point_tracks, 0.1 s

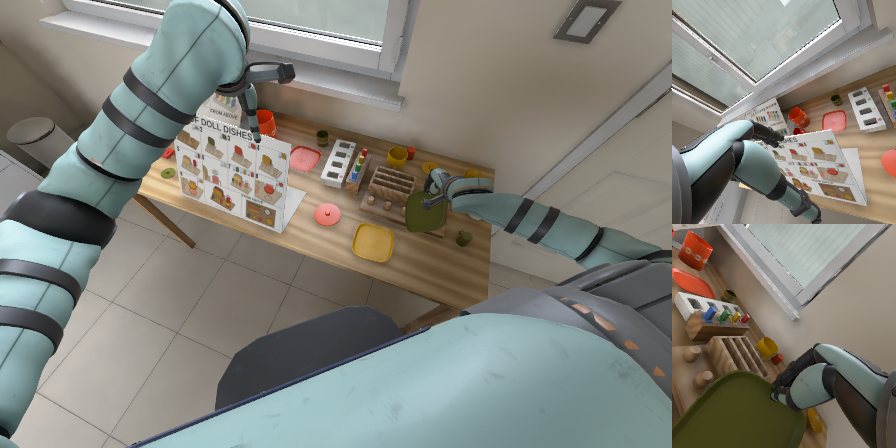R 264 -100 703, -5 29 96, 1 -96 29, 0, tips 11 33 104, 17 40 104, 3 43 104. L -160 -198 465, -2 51 86, 33 81 -48, 81, tips 13 10 103, 18 -89 104, 3 -89 105. Base. Camera 727, 2 -51 -86
0: (446.2, 167.5, 0.589)
1: (426.5, 191.8, 0.700)
2: (425.8, 185.5, 0.706)
3: (0.011, 0.033, 0.104)
4: (0.017, 0.040, 0.104)
5: (0.003, 0.043, 0.104)
10: (228.9, 48.8, 0.362)
11: (255.8, 136.3, 0.441)
12: (247.3, 104.3, 0.489)
13: (0.013, 0.010, 0.103)
14: (0.018, -0.089, 0.104)
15: (0.003, -0.089, 0.105)
base: (0.000, 0.000, 0.000)

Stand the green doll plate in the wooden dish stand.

0: (444.9, 164.2, 0.586)
1: (425.4, 187.9, 0.699)
2: (425.1, 181.4, 0.704)
3: (0.019, 0.069, 0.082)
4: (0.015, 0.016, 0.088)
5: (0.005, 0.031, 0.096)
10: (228.9, 48.8, 0.363)
11: (255.8, 136.2, 0.442)
12: (247.3, 104.3, 0.490)
